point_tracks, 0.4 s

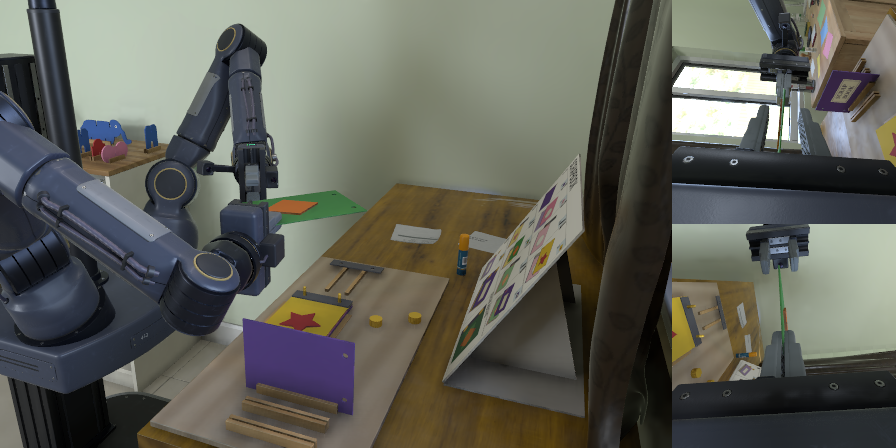R -90 -3 803, 24 -34 91, 1 -94 -35, 1. L -135 -49 923, 14 35 -93, -1 94 35, 32. Base. Camera 510, 1 -94 -35
0: (237.8, 254.0, 0.694)
1: (271.6, 227.8, 0.807)
2: (271.2, 213.8, 0.799)
10: (251.5, 173.0, 1.034)
11: (252.4, 207.9, 0.932)
12: (251.1, 177.4, 0.914)
base: (0.000, 0.000, 0.000)

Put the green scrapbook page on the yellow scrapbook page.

0: (237.8, 254.0, 0.694)
1: (271.5, 227.5, 0.807)
2: (271.2, 214.1, 0.800)
10: (251.4, 176.9, 1.010)
11: (252.3, 213.3, 0.908)
12: (251.0, 182.0, 0.889)
